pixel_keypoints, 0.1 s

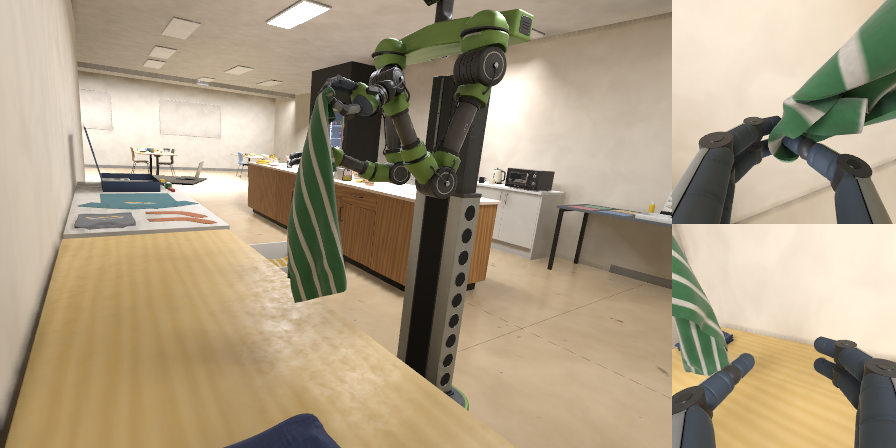R -124 -218 1303, -57 27 -78, -82 -26 51, 59, tips 0 -38 145, 12 38 146, -12 37 146. L -22 -321 910, -85 5 -53, 25 92 -30, 0, tips 0 6 141, 12 -9 145, -12 -9 144. Base. Camera 1309, 7 -98 -21

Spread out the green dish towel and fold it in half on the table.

R484400500474410498455404502t500500500m500500500 L516315534477311543475302543t500482490i500517493m500516492 B500500500
